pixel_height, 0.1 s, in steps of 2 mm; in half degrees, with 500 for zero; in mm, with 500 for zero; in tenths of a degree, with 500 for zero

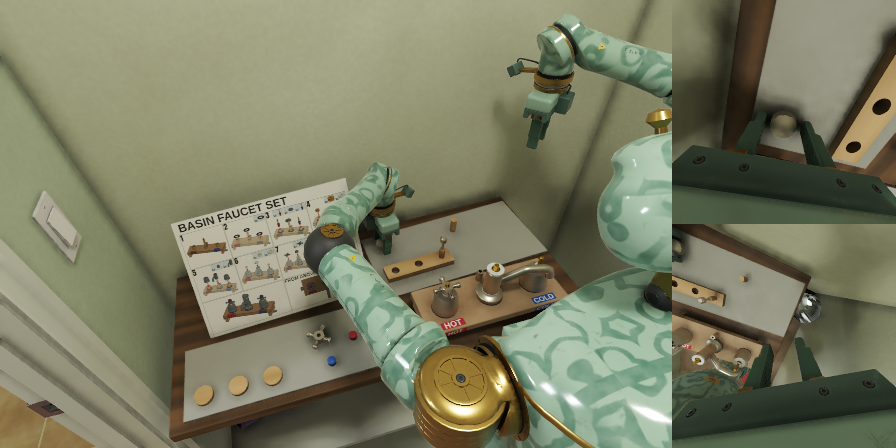R 389 535 771, 1 100 0, 65 -1 76, 32. L 41 801 736, 0 100 0, 33 0 -94, 49. Base. Camera 1675, -7 70 71, 99 10 0

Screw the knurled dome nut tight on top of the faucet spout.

R535137570 L381242437500500500473 B500500500
